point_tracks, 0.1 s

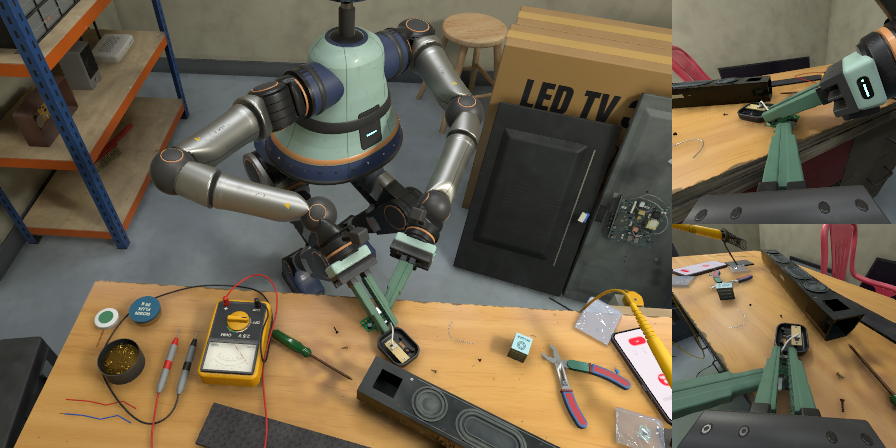R 90 175 887, 53 84 -11, -79 45 -42, 11. L 96 144 924, -46 78 -43, -89 -35 31, 0. Camera 1521, 0 -68 -74
0: (349.4, 264.2, 0.901)
1: (392.1, 317.2, 0.894)
2: (379.2, 326.4, 0.881)
10: (412.3, 249.2, 0.976)
11: (381.9, 299.2, 0.928)
12: (391.9, 303.5, 0.921)

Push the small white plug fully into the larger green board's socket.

0: (348.8, 271.1, 0.913)
1: (388.5, 324.3, 0.912)
2: (377.5, 332.2, 0.901)
10: (412.1, 251.2, 0.978)
11: (381.4, 301.3, 0.931)
12: (392.0, 305.9, 0.925)
